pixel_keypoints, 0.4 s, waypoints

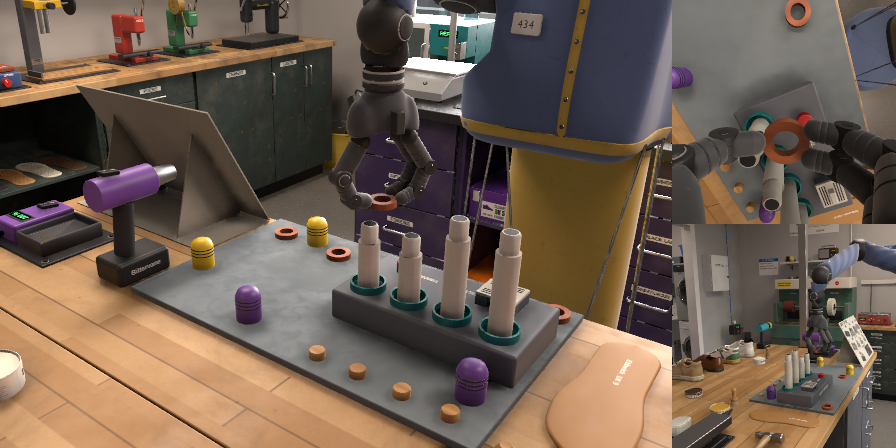R 69 -31 1006, 1 92 40, 89 -19 42, 34, tips 0 -29 158, 15 28 160, -15 28 160. Base. Camera 1428, 0 -92 -39

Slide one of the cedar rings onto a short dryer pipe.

R532368452519490457543482451t500518491i500484493m500484493 B500500500
